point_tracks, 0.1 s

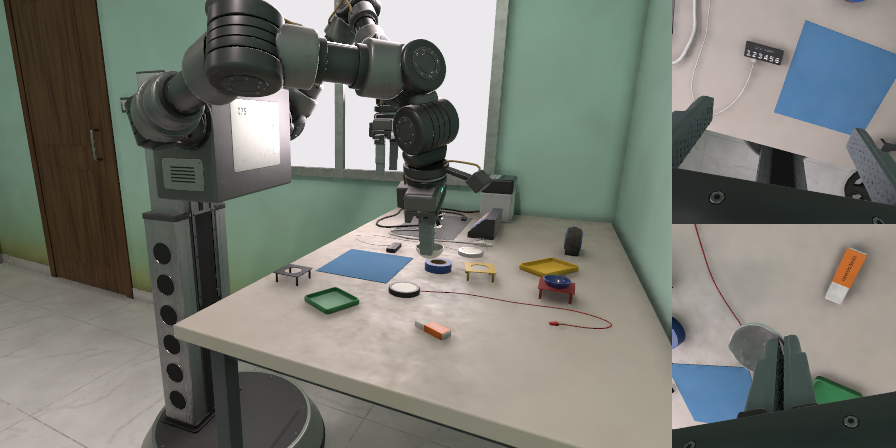R 156 38 716, 11 88 47, -37 48 -80, 3. L 130 -143 1065, 0 97 23, -38 22 -90, 110. Base. Camera 1140, 0 -97 -24
0: (425.2, 180.3, 0.660)
1: (427.4, 241.6, 0.725)
2: (424.8, 248.6, 0.707)
10: (387.2, 118.3, 1.036)
11: (378.8, 169.6, 1.006)
12: (392.6, 164.5, 1.123)
base: (0.000, 0.000, 0.000)

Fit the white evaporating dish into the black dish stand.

0: (398.8, 177.9, 0.685)
1: (398.4, 236.7, 0.753)
2: (397.3, 243.7, 0.734)
10: (387.1, 118.3, 1.037)
11: (378.7, 169.5, 1.007)
12: (392.6, 164.5, 1.123)
base: (0.000, 0.000, -0.001)
